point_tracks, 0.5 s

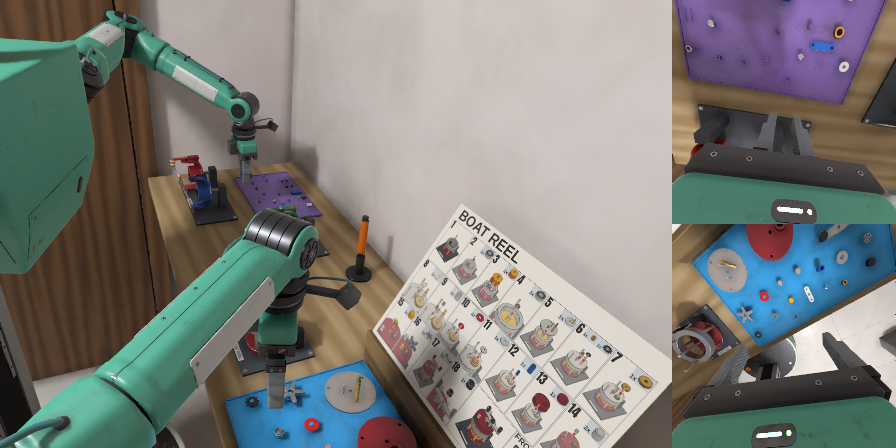R -83 203 706, -8 86 50, 6 51 -86, 110. L -270 -141 1456, -8 86 50, 41 49 -77, 23. Base. Camera 1536, 8 -86 -50
0: (278.6, 299.0, 0.646)
1: (278.6, 332.8, 0.762)
2: (274.7, 401.8, 0.651)
10: (243.1, 136.6, 1.395)
11: (245.5, 178.2, 1.439)
12: (241.6, 172.2, 1.472)
base: (0.000, 0.000, 0.000)

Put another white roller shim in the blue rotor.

0: (278.8, 299.3, 0.646)
1: (278.8, 332.9, 0.762)
2: (274.9, 402.0, 0.651)
10: (279.4, 164.2, 1.389)
11: (280.9, 205.2, 1.433)
12: (276.1, 198.5, 1.466)
